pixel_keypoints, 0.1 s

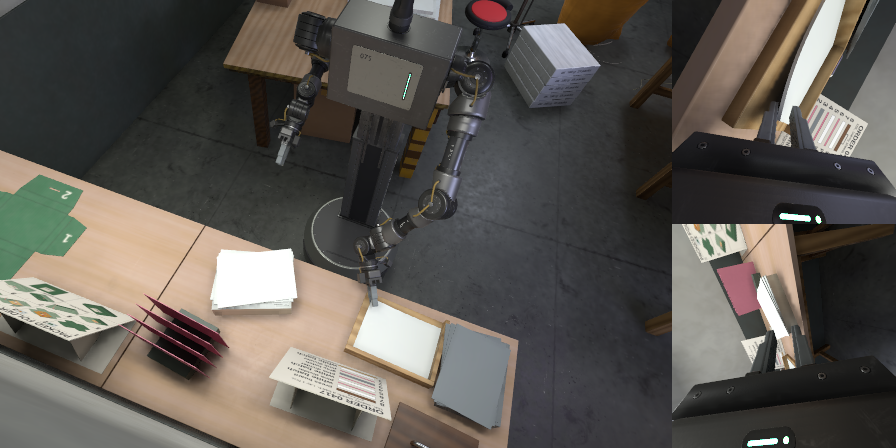R -215 -240 1504, -34 94 -2, 11 6 99, 22. L 136 285 1415, 12 99 -4, 22 -7 -97, 18. Base. Camera 1386, 8 -52 -85

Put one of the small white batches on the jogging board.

R454362500 L532565501538616501535614500 B500500500
